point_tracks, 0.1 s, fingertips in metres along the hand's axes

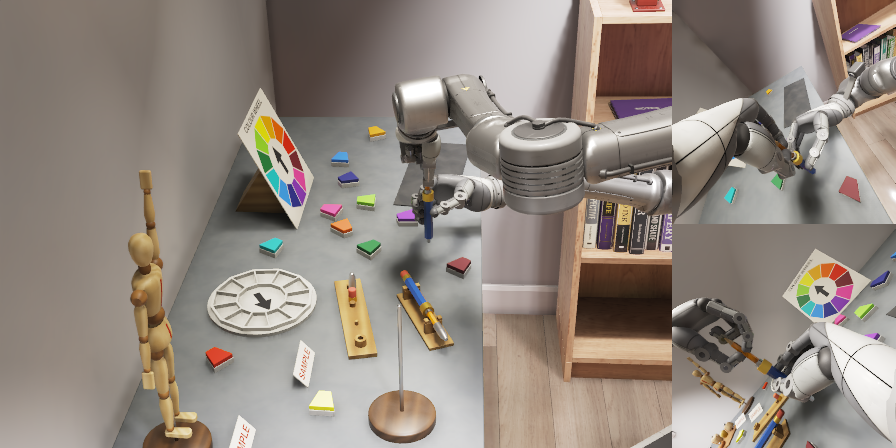R 166 -27 1791, -53 45 -72, -85 -27 45, 8, tips 16 37 134, 25 61 136, 7 61 135, -10 60 131. L 159 -79 1752, 11 82 56, 7 55 -83, 0, tips 18 -41 122, 19 -60 124, 7 -49 67, -11 -46 60. Base. Camera 1025, -5 -85 -52
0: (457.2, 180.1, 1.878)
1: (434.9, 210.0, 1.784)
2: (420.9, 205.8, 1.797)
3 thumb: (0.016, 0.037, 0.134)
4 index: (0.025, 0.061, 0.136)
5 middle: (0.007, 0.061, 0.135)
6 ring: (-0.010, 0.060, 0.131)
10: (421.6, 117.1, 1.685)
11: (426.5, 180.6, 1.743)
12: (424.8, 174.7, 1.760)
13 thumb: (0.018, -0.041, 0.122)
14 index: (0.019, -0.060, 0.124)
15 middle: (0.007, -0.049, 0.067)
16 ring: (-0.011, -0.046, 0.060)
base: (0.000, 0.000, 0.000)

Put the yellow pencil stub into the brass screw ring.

0: (457.1, 180.1, 1.878)
1: (432.8, 209.4, 1.786)
2: (422.8, 206.4, 1.795)
3 thumb: (0.013, 0.062, 0.124)
4 index: (0.023, 0.046, 0.130)
5 middle: (0.007, 0.056, 0.133)
6 ring: (-0.011, 0.057, 0.130)
10: (421.9, 118.7, 1.685)
11: (426.7, 182.1, 1.744)
12: (425.0, 176.2, 1.760)
13 thumb: (0.019, -0.050, 0.118)
14 index: (0.021, -0.051, 0.119)
